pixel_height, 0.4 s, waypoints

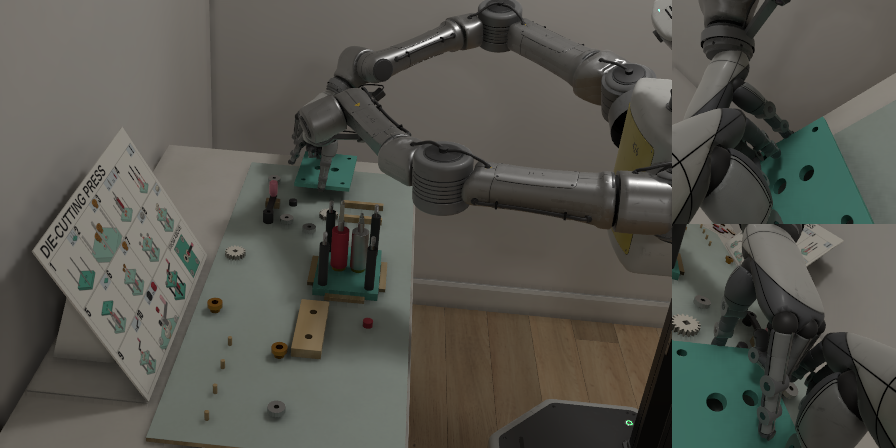R -6 897 1792, -11 98 -13, -76 -17 -63, 75, tips 8 -14 132, 17 109 135, 7 47 80, -11 44 72. L 22 899 1739, 0 98 18, 4 18 -98, 73, tips 9 12 132, 16 -109 135, 6 -47 80, -11 -43 72. Base. Camera 958, 3 51 86, 100 -5 0

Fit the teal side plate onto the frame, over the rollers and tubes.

R311155064499501500484t504525505i499499500m500500500r500500500 L324165062501500499485t504474504i500500500m500500500r500499500 B500500500
